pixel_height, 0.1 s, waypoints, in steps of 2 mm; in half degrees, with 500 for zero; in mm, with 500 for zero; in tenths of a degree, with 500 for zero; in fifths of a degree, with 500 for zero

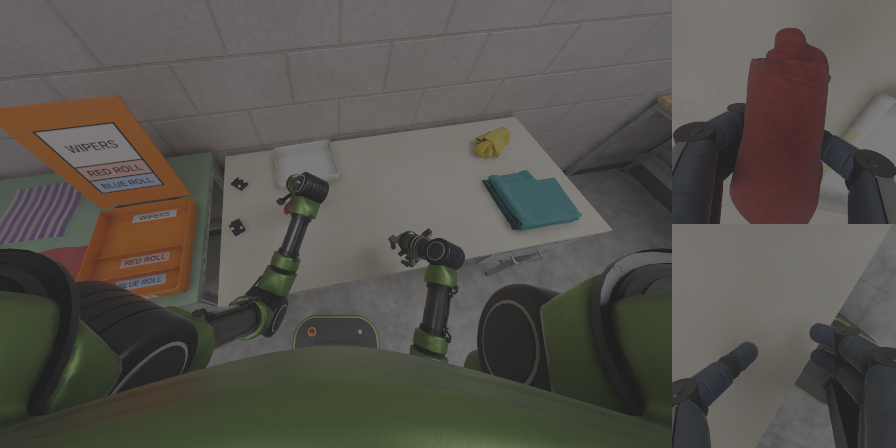R 230 763 286, -2 99 14, 65 12 -75, 43, tips 0 -30 145, 12 29 147, -12 29 147. L -136 709 464, -12 98 14, -60 -18 78, 11, tips 0 15 143, 12 -14 145, -12 -13 145. Base. Head 0 62. Camera 1645, 0 88 47, 100 0 0

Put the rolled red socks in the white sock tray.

R399252441500498500499t500500500i500499500m500499500 L299203468500500500489t500481491i500515494m500515494 B515498500 E501500
